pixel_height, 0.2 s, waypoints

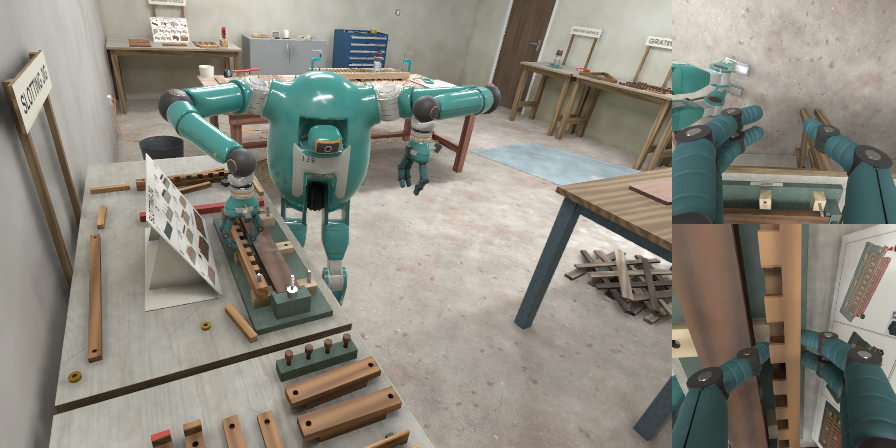R -212 634 943, -3 100 -2, -90 -4 -43, 25, tips 0 -20 145, 12 22 147, -12 21 146. L 270 508 1120, 0 100 0, 42 0 -91, 39, tips 0 28 145, 12 -29 146, -12 -28 146. Base. Camera 721, 4 51 86, 100 -8 0

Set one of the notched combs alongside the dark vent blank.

R241241089500500500504t500497500i500502500m500502500 L410186213500500500489t500496500i500503500m500503500 B500500500
